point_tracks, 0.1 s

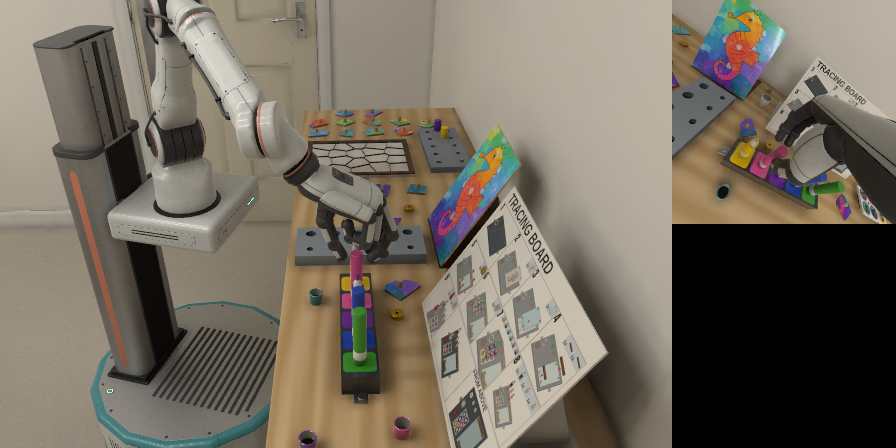R 36 49 1100, 7 84 54, 100 -6 -3, 33, tips 21 40 176, 35 93 178, 9 95 178, -14 57 88, -31 55 79. Base. Camera 766, -2 -86 -52
0: (351.2, 192.9, 1.036)
1: (340.4, 250.6, 1.101)
2: (369.2, 248.8, 1.100)
3: (0.021, 0.040, 0.176)
4: (0.035, 0.093, 0.178)
5: (0.009, 0.095, 0.178)
6: (-0.014, 0.057, 0.088)
7: (-0.031, 0.055, 0.079)
base: (0.000, 0.000, 0.000)

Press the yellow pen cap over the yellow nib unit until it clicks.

0: (353.5, 178.4, 1.035)
1: (343.6, 236.9, 1.100)
2: (370.3, 235.3, 1.099)
3: (0.021, 0.041, 0.177)
4: (0.034, 0.093, 0.178)
5: (0.009, 0.092, 0.178)
6: (-0.014, 0.057, 0.092)
7: (-0.030, 0.056, 0.080)
